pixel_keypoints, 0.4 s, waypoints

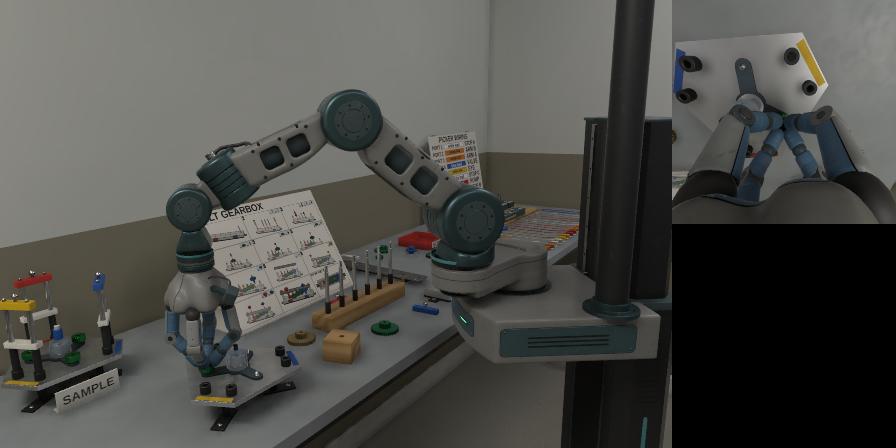R -223 227 889, 3 98 21, -100 4 0, 9, tips 0 -16 155, 13 0 155, 0 13 155, -13 0 155. Base. Camera 492, -4 -98 -22

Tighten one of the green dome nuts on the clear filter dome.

R364603501371706492367699511t500503498i494500497m500494497r507500497 B500500499
